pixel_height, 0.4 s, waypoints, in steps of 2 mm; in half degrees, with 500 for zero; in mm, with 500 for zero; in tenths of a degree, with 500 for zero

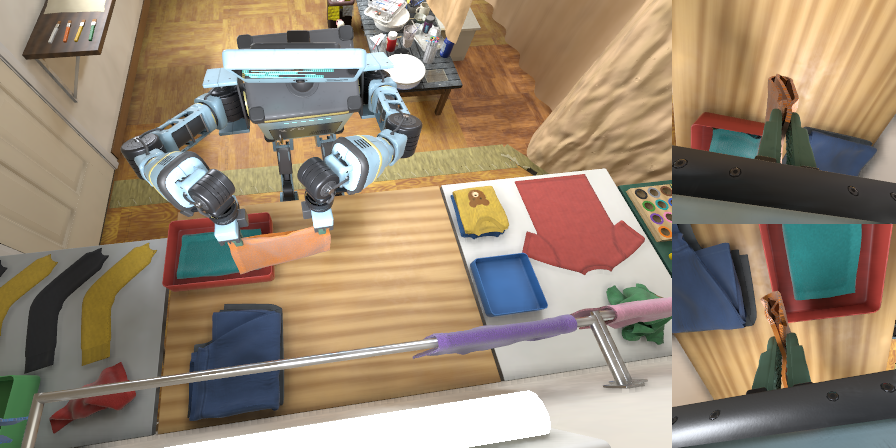R -242 786 331, 3 99 -11, -17 11 98, 8. L -23 787 368, 2 99 -10, 18 -10 -98, 7. Base. Camera 1835, 2 90 43, 100 -2 0

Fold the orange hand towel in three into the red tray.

R224241525500500500497 L308229524500500500499 B500500500
